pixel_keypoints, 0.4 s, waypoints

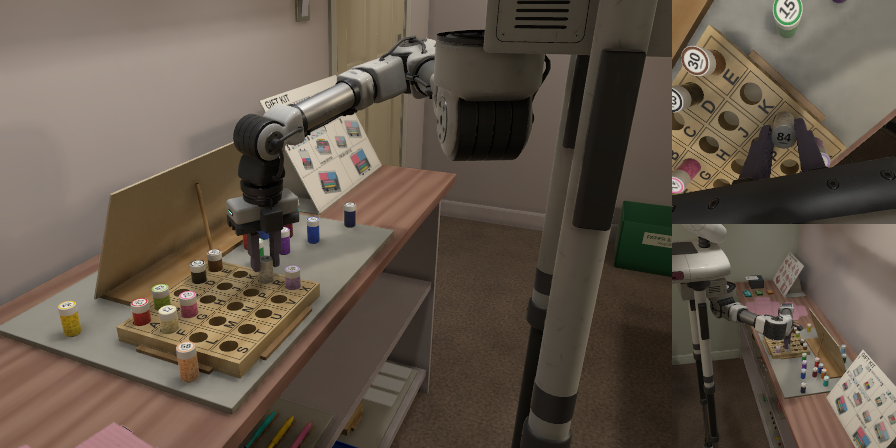R -123 64 995, -2 89 45, 87 -21 45, 25. Base. Camera 525, -1 -92 -39

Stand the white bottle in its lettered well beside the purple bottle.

R426468503414566501443554506 B500500500
